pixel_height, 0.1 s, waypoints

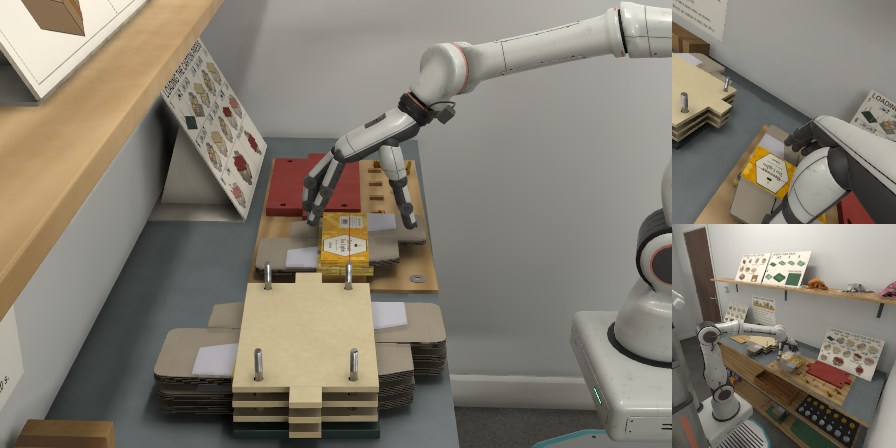R 49 661 1446, -4 99 -13, -100 -4 1, 136, tips 21 -17 175, 30 150 177, 6 150 177, -18 151 172, -40 148 145. Base. Camera 759, 0 42 91, 100 -1 0

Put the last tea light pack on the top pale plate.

R359236061501500500500t500501500i500500500m500499500l500500500 B500501500
